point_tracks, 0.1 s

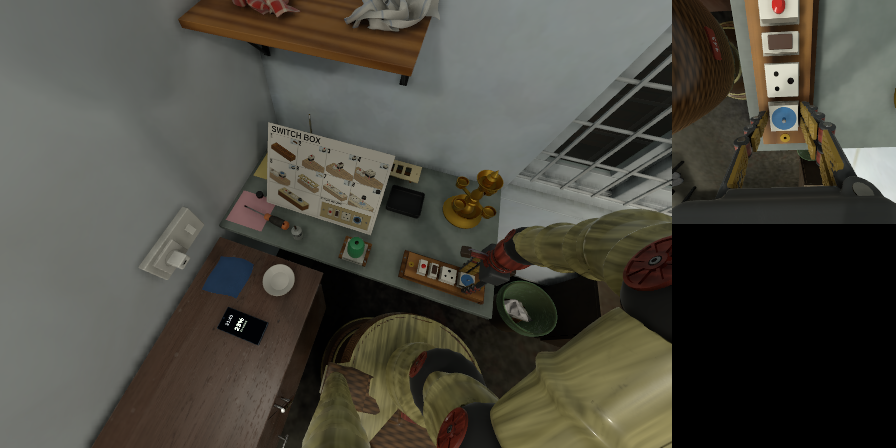R 411 174 795, 0 46 89, 33 -84 43, 54. Base. Camera 852, 0 -45 -89
0: (487.4, 267.0, 0.688)
1: (465.7, 290.0, 0.779)
2: (468.3, 267.9, 0.811)
base: (0.000, 0.000, 0.000)

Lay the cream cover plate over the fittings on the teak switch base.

0: (489.0, 265.2, 0.681)
1: (467.0, 288.6, 0.772)
2: (469.3, 266.4, 0.803)
